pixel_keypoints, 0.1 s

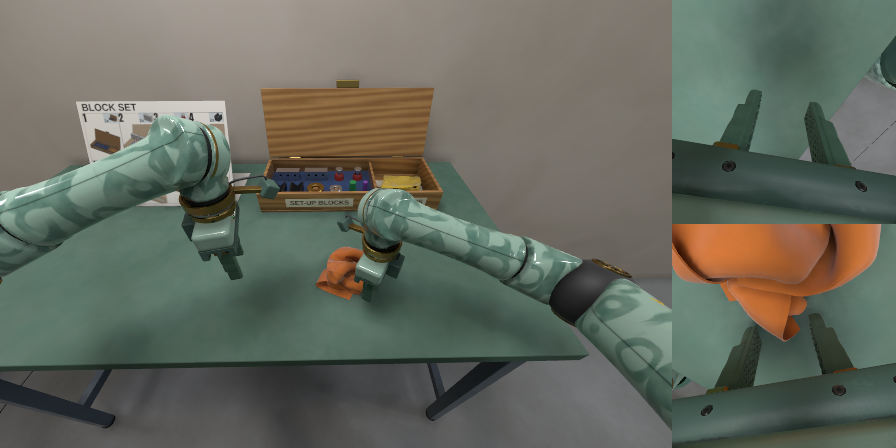R 80 134 528, 0 72 69, 49 -60 63, 47. L -180 67 438, -1 73 68, 25 66 -71, 43. Base. Head 0 43. Camera 1342, 0 -73 -68

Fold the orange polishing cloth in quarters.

R542542511528612509540577508 L378477500399575500400535500 B500500500 E500500
